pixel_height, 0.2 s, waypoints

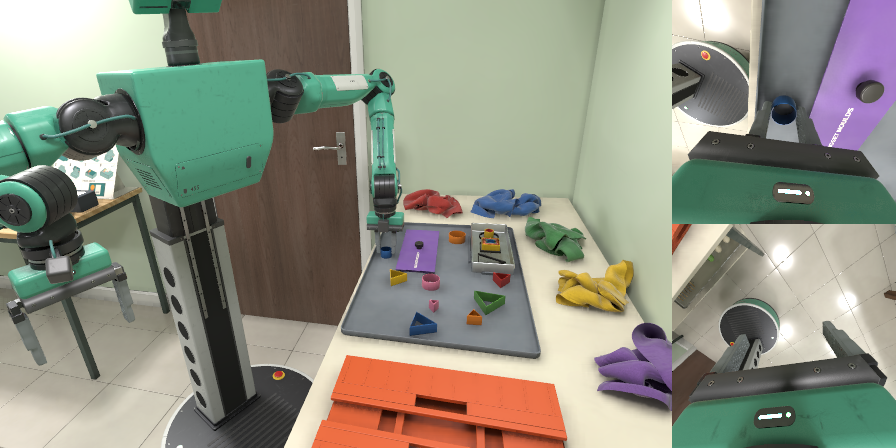R -391 359 499, 0 100 0, -69 0 -73, 110. L 118 610 1200, 0 100 -1, 96 0 -27, 36. Base. Camera 640, -3 39 92, 100 7 0

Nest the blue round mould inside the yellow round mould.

R085332281500500500500 L385246038500500500497 B500500500
